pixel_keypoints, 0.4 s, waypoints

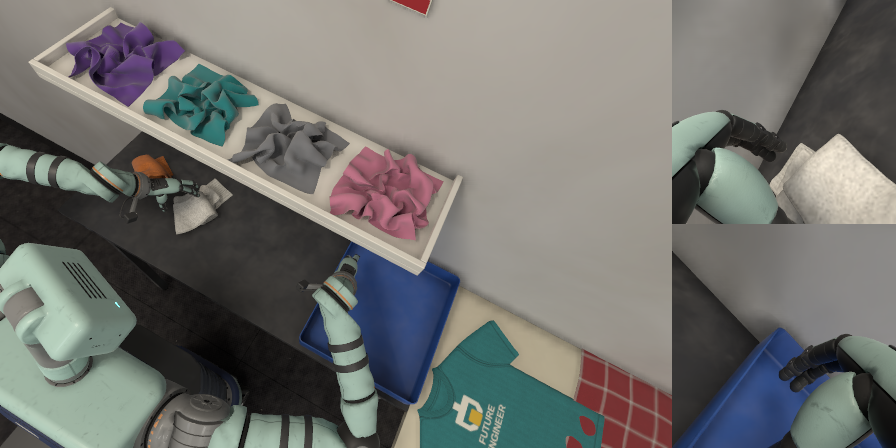R 18 132 917, -8 38 92, 47 -80 37, 68, tips 12 -1 105, 18 79 105, 3 79 105. L -422 -63 977, 0 38 92, -85 48 -20, 81, tips 12 8 104, 18 -85 105, 3 -87 105. Base. Camera 1776, 12 -45 -89

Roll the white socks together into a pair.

R511556500t500500500i500500500m500500500 L327432505330478504364451504t500500500i500498500m500499500 B500500500
